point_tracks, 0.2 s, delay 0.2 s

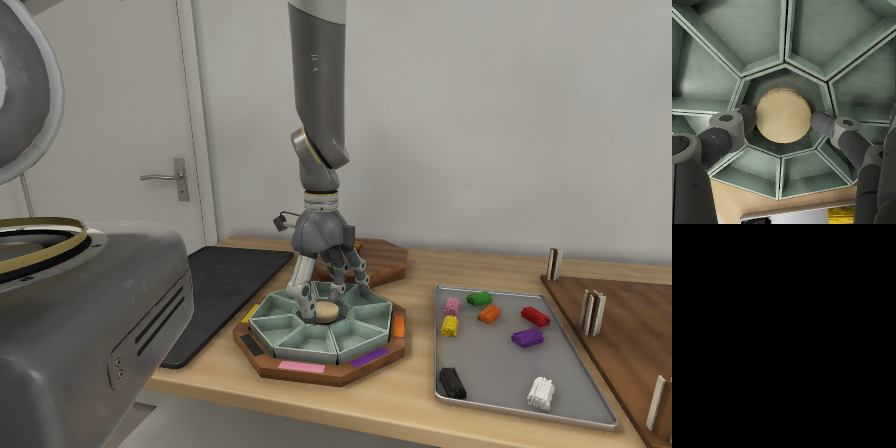R -25 142 677, 0 97 25, 56 -21 81, 51, tips 0 -38 176, 30 109 170, 0 36 177, -30 103 172. Base. Camera 1193, -2 -96 -27
0: (320.6, 238.0, 0.647)
1: (309.3, 308.4, 0.649)
2: (332.0, 293.9, 0.706)
3: (0.000, -0.038, 0.176)
4: (0.030, 0.109, 0.170)
5: (0.000, 0.036, 0.177)
6: (-0.030, 0.103, 0.172)
base: (0.000, 0.000, 0.000)

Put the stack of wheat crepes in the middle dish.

0: (320.7, 239.2, 0.648)
1: (308.9, 309.8, 0.648)
2: (332.5, 294.5, 0.707)
3: (0.000, -0.040, 0.176)
4: (0.030, 0.110, 0.170)
5: (0.000, 0.037, 0.178)
6: (-0.030, 0.102, 0.172)
